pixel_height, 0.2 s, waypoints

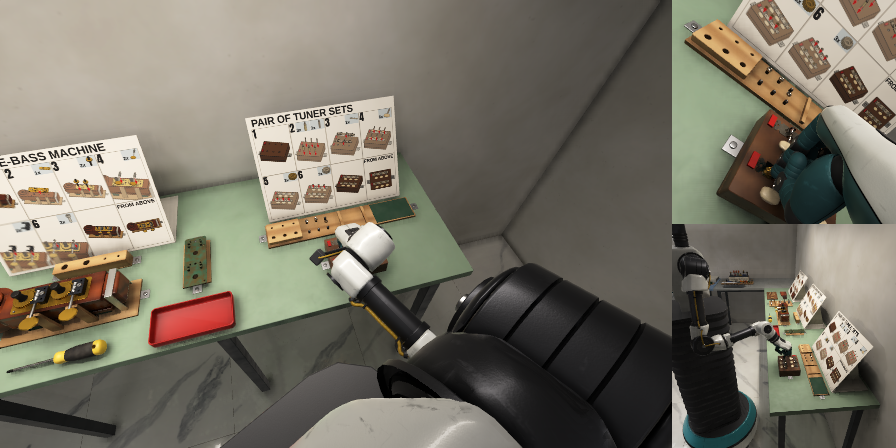R 23 689 440, 0 100 1, -27 -1 96, 0, tips 21 44 81, 18 45 124, 6 44 74, -10 40 66, -23 38 60. Base. Head -38 52. Camera 747, 0 78 62, 100 0 0

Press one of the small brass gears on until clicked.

R345261041499501500500t500500500i500500500m500500501r500500500l500500501 B500500500
